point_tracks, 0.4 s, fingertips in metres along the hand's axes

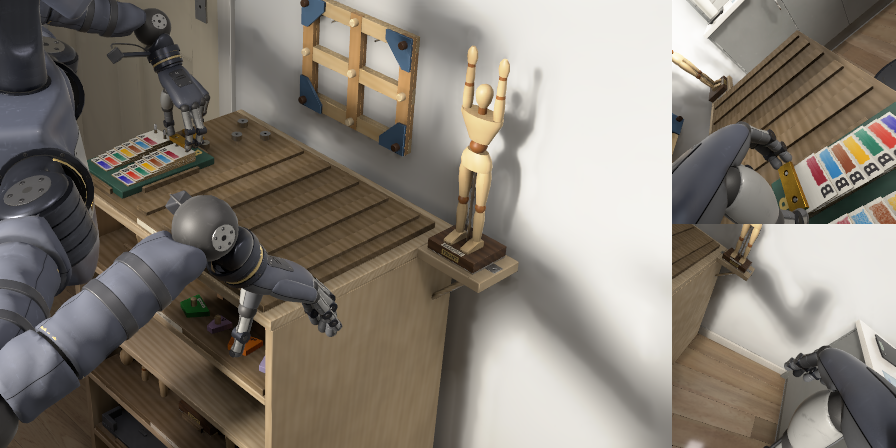R -71 136 1395, -3 85 53, 84 -26 48, 96, tips 15 -12 123, 21 106 124, 4 106 125, -13 107 122, -28 104 102. L -304 -171 2212, -3 85 52, -68 -40 61, 52, tips 15 -11 124, 23 -77 125, 6 -77 125, -10 -43 56, -22 -42 50. Base. Camera 1109, 4 -85 -53
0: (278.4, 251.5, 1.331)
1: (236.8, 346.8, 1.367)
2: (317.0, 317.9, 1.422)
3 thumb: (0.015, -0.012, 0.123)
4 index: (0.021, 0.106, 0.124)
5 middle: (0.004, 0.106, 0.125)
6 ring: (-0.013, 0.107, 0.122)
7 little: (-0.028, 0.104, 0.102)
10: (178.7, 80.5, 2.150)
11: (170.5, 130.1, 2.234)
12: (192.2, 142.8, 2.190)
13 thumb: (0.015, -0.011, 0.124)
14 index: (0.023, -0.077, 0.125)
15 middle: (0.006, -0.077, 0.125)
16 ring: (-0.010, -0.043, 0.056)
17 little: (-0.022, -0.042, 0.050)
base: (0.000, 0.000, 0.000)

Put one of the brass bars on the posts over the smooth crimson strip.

0: (278.6, 251.5, 1.331)
1: (236.9, 346.9, 1.367)
2: (317.1, 318.0, 1.422)
10: (178.8, 85.7, 2.155)
11: (172.9, 136.3, 2.235)
12: (190.1, 146.4, 2.200)
13 thumb: (0.015, -0.022, 0.124)
14 index: (0.024, -0.073, 0.125)
15 middle: (0.006, -0.072, 0.124)
16 ring: (-0.010, -0.043, 0.055)
17 little: (-0.021, -0.042, 0.050)
